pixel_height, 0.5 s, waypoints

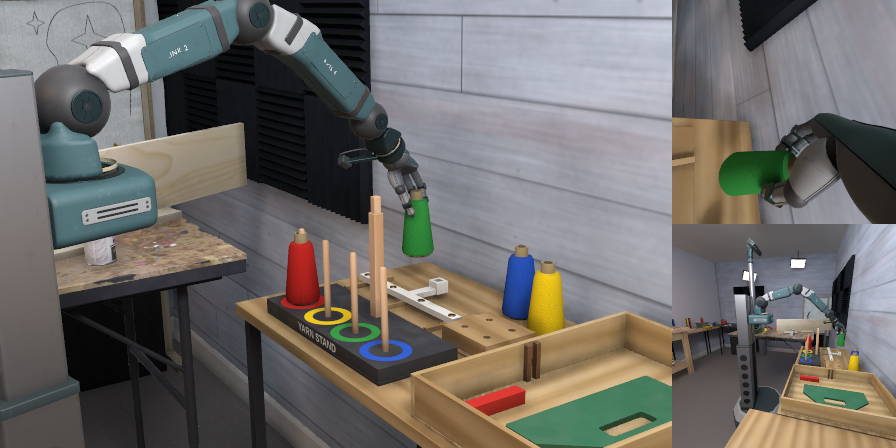R 155 444 1768, 32 94 -13, 40 0 92, 43, tips 15 16 124, 24 74 125, 6 74 125. Base. Camera 612, -1 26 97, 100 3 0

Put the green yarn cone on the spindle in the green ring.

R364176263500505501485t501512498i499494499m500493498 B500500500
